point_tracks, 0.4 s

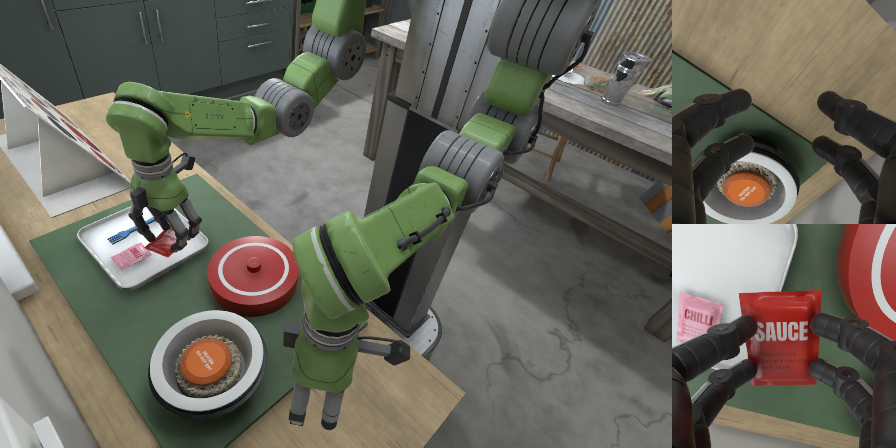R -317 21 779, -10 74 67, 92 33 -23, 36, tips 18 -25 146, 18 26 146, -18 27 146, -18 -29 147. L -23 217 534, -11 72 68, -15 67 -73, 44, tips 18 30 147, 18 -30 147, -18 -30 146, -18 30 146. Base. Camera 691, 11 -73 -68
0: (156.7, 183.6, 0.699)
1: (156.9, 229.2, 0.785)
2: (180.8, 239.0, 0.773)
3: (0.018, -0.025, 0.146)
4: (0.018, 0.026, 0.146)
5: (-0.018, 0.027, 0.146)
6: (-0.018, -0.029, 0.147)
10: (326.7, 340.5, 0.452)
11: (313.1, 413.4, 0.510)
12: (322.1, 365.9, 0.557)
13: (0.018, 0.030, 0.147)
14: (0.018, -0.030, 0.147)
15: (-0.018, -0.030, 0.146)
16: (-0.018, 0.030, 0.146)
base: (0.000, 0.000, 0.000)

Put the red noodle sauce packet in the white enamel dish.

0: (151.0, 168.2, 0.771)
1: (157.1, 210.4, 0.861)
2: (168.0, 220.3, 0.844)
3: (0.018, -0.020, 0.145)
4: (0.018, 0.017, 0.144)
5: (-0.018, 0.017, 0.144)
6: (-0.018, -0.017, 0.143)
10: (326.6, 340.5, 0.452)
11: (313.0, 413.5, 0.510)
12: (322.1, 366.0, 0.557)
14: (0.018, -0.031, 0.147)
15: (-0.018, -0.031, 0.146)
16: (-0.018, 0.031, 0.146)
